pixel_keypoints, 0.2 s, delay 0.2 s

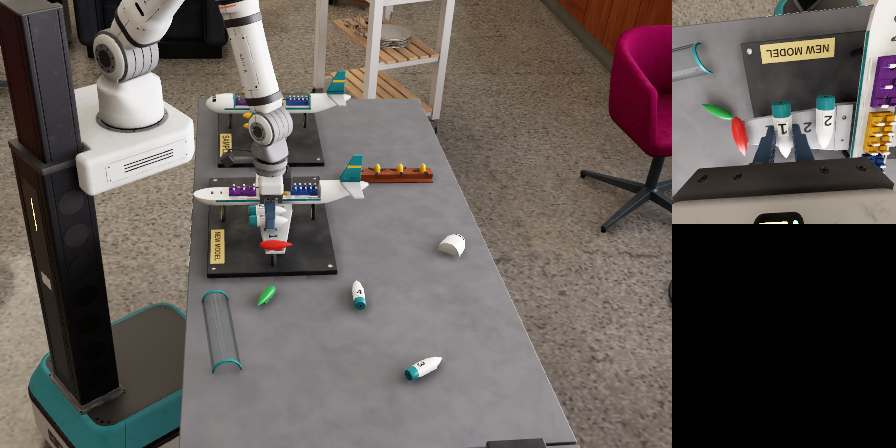R -141 -10 1749, -5 83 55, -11 -55 83, 22. Base. Camera 1073, 5 -83 -55

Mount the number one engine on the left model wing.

R434424502434499507433492497
